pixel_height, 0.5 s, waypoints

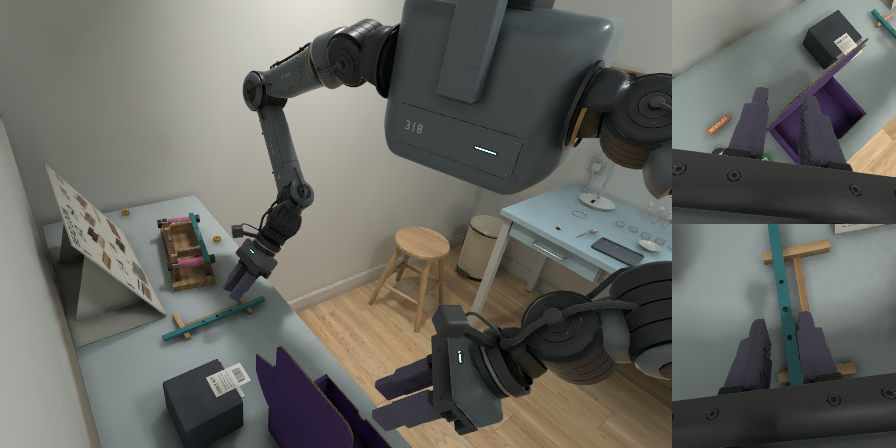R -179 682 775, -52 75 -41, -61 0 79, 27. L 105 416 302, -69 71 12, 17 0 99, 30. Base. Camera 765, 5 52 85, 99 -10 0

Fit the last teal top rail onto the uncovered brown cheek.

R215312032501500500500 L388401349 B500500500
